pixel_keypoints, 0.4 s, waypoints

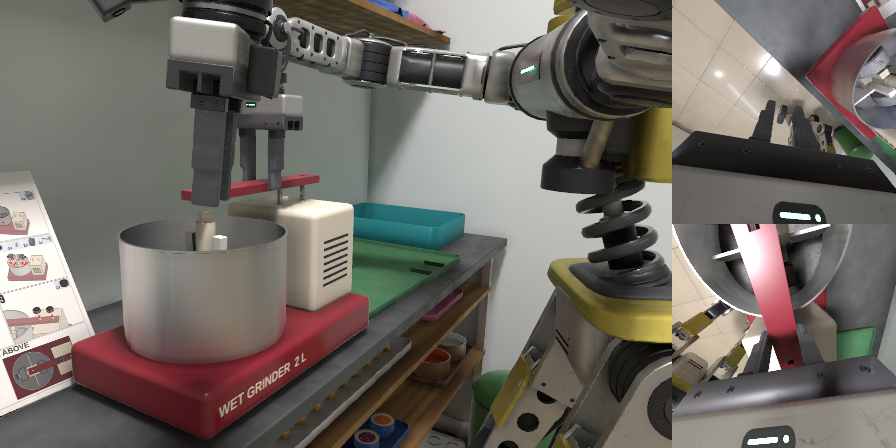R -108 -64 759, -3 98 20, -86 -13 49, 35. L -101 -30 424, -12 97 20, 3 -20 98, 25. Base. Camera 348, 3 -98 -20

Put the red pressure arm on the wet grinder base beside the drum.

R425313502431441513420439490 L388215500 B500500500
